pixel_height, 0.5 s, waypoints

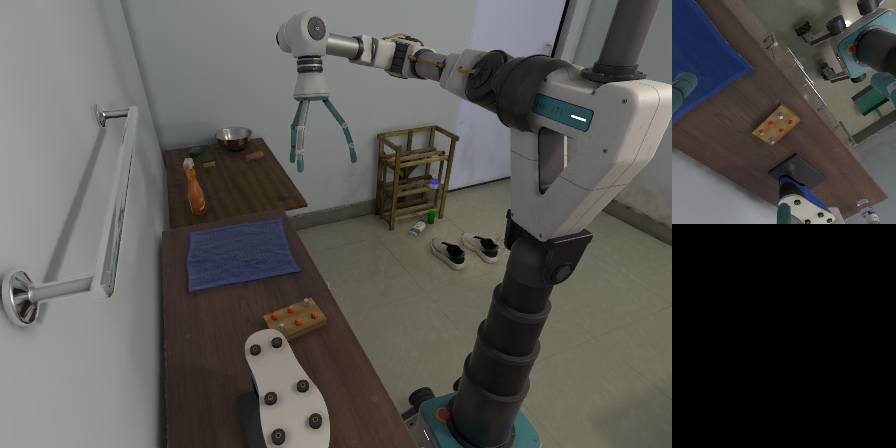R -52 371 868, 4 96 -27, 68 -23 -70, 175, tips 0 -96 200, 83 48 200, -83 48 200. Base. Camera 701, 0 54 84, 100 0 0

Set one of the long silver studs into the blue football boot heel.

R298204264488427513500 B500501500
